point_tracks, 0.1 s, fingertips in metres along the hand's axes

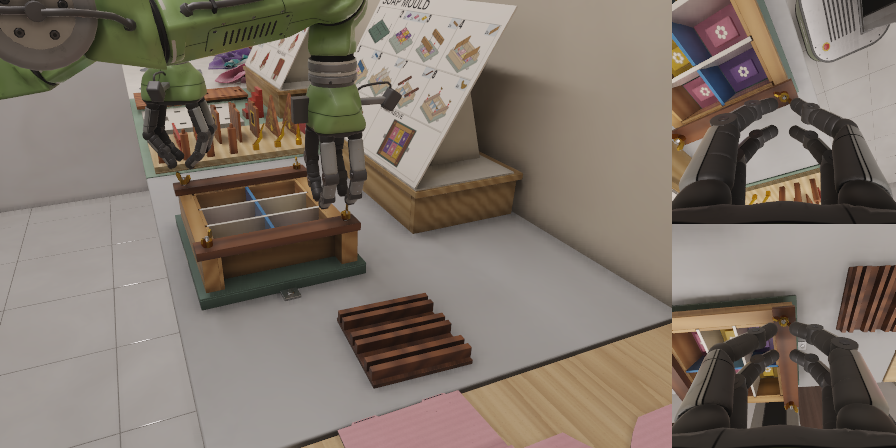R -3 -42 709, 1 89 45, 32 43 -85, 12, tips 18 -14 146, 18 14 146, -18 14 146, -18 -14 146. L -247 -110 848, 1 89 45, -100 -2 5, 13, tips 19 14 147, 18 -15 147, -18 -14 147, -18 14 147. Base. Camera 407, -1 -89 -45
0: (331.9, 104.7, 0.655)
1: (329.2, 187.9, 0.723)
2: (336.7, 196.8, 0.696)
3 thumb: (0.018, -0.014, 0.146)
4 index: (0.018, 0.014, 0.146)
5 middle: (-0.018, 0.014, 0.146)
6 ring: (-0.018, -0.014, 0.146)
10: (172.2, 80.4, 0.793)
11: (173.3, 155.1, 0.849)
12: (193.1, 155.3, 0.847)
13 thumb: (0.019, 0.014, 0.147)
14 index: (0.018, -0.015, 0.147)
15 middle: (-0.018, -0.014, 0.147)
16 ring: (-0.018, 0.014, 0.147)
base: (0.000, 0.000, 0.000)

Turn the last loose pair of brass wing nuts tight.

0: (335.1, 115.6, 0.653)
1: (327.6, 199.2, 0.717)
2: (344.3, 206.0, 0.697)
6 ring: (-0.018, -0.015, 0.146)
10: (168.2, 88.8, 0.799)
11: (169.0, 164.1, 0.847)
12: (189.5, 161.3, 0.859)
14 index: (0.018, -0.014, 0.147)
15 middle: (-0.018, -0.015, 0.147)
